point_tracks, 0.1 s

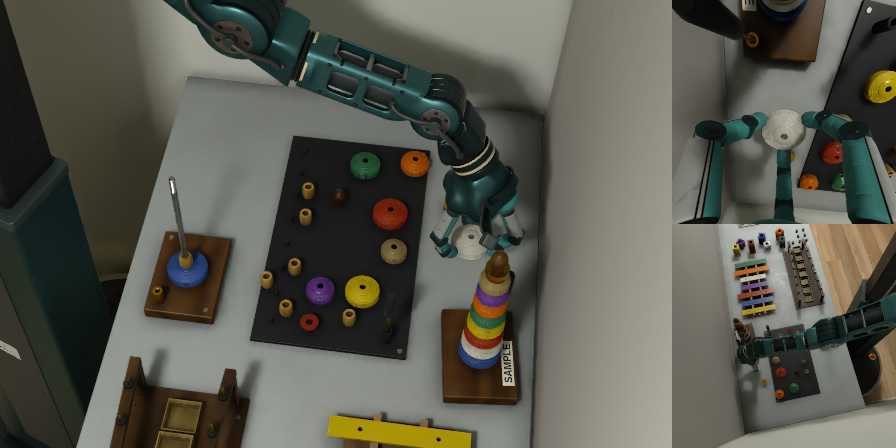R 187 20 1544, -1 59 81, -88 -38 27, 48, tips 0 -32 152, 28 16 153, -29 17 152. Base. Camera 1332, 1 -59 -81
0: (480.0, 183.3, 1.447)
1: (493.3, 246.9, 1.534)
2: (447.9, 227.7, 1.553)
3: (0.000, -0.032, 0.152)
4: (0.028, 0.016, 0.153)
5: (-0.029, 0.017, 0.152)
base: (0.000, 0.000, 0.000)

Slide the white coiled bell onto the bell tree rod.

0: (482.0, 173.3, 1.430)
1: (490.4, 236.1, 1.519)
2: (454.1, 220.8, 1.534)
3: (0.000, -0.024, 0.150)
4: (0.018, 0.010, 0.149)
5: (-0.019, 0.011, 0.149)
base: (0.000, 0.000, 0.001)
